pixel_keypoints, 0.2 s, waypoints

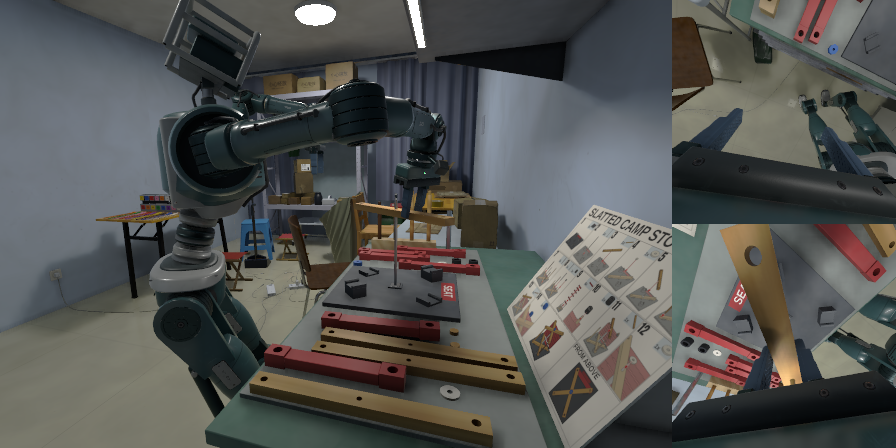R 191 -30 819, -8 93 37, -86 12 -50, 31. L -69 -203 1232, 3 98 19, -15 19 -97, 110. Base. Camera 375, -3 -98 -19

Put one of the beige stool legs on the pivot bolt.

R582441512576507502570510521 L480371500 B500500500
